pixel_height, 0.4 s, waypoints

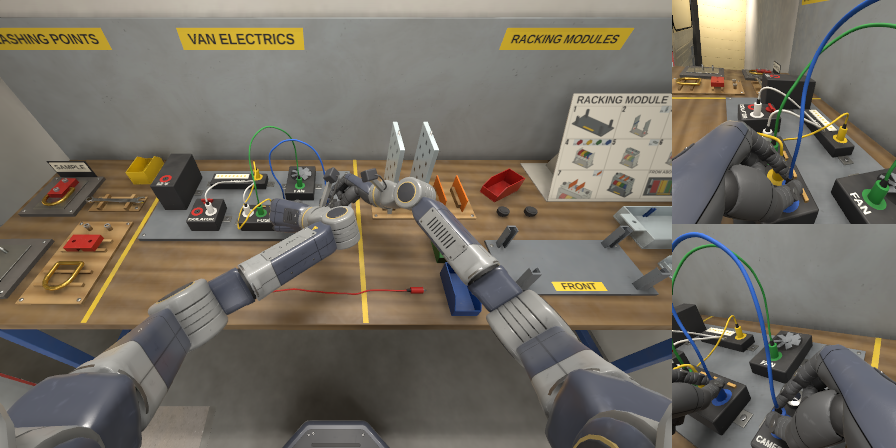R -17 524 533, -73 68 -6, -18 -11 98, 0, tips 18 36 124, 16 57 126, 7 44 67, -10 42 59, -22 40 54. L -128 531 528, -14 66 74, 98 19 1, 0, tips 22 -42 123, 17 -61 126, 6 -45 63, -11 -43 56, -22 -42 51. Base. Head 0 49. Camera 612, 0 75 66, 100 0 0

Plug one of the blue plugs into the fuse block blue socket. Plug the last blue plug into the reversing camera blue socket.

R329203087500500500510t499493500i499509500m500500502r500499502l500500500 L286205082499500499507t498509501i499492500m500501503r500501502l500501501 B500500500 E500500
